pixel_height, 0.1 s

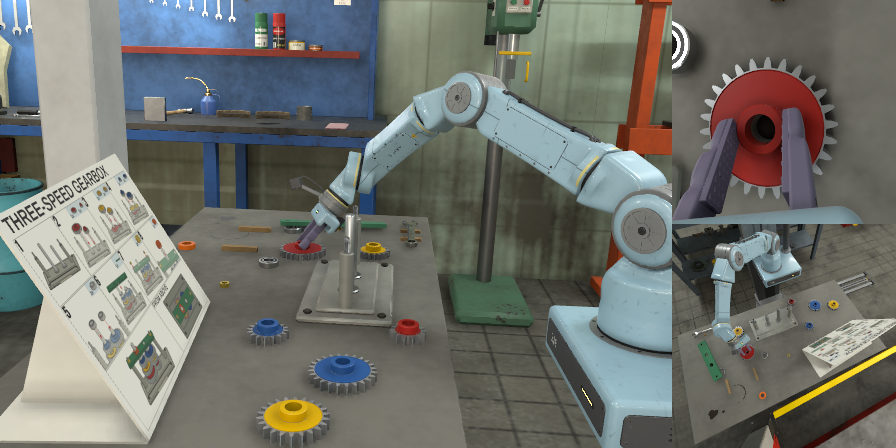R -64 418 1402, -63 76 -12, -17 2 99, 33. Base. Camera 448, 1 26 96, 100 -2 0

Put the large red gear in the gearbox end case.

R302235036500500500491 B500500500
